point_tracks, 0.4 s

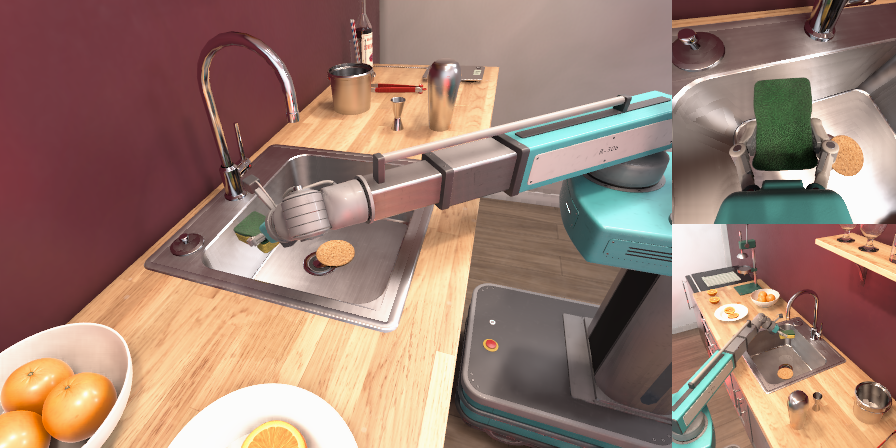R -151 16 769, -52 15 84, 61 -63 49, 52. Camera 1396, -8 -78 -62
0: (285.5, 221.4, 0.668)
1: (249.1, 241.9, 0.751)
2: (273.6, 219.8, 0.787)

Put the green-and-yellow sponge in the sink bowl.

0: (289.4, 217.6, 0.709)
1: (268.6, 252.5, 0.795)
2: (293.0, 234.0, 0.829)
